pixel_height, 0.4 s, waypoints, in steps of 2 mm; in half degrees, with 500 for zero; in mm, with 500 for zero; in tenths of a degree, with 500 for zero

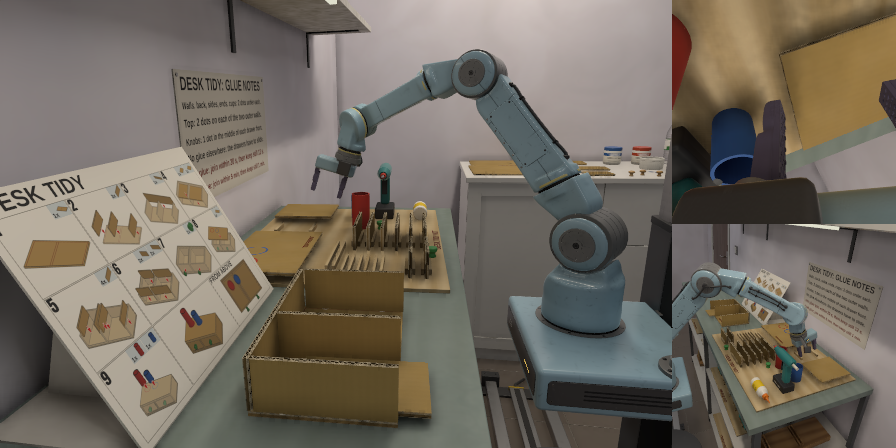R -2 256 1259, -29 96 4, -94 -30 14, 62. Base. Camera 1205, -1 26 96, 100 3 0

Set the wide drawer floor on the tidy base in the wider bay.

R335198465501500501500 B500500500
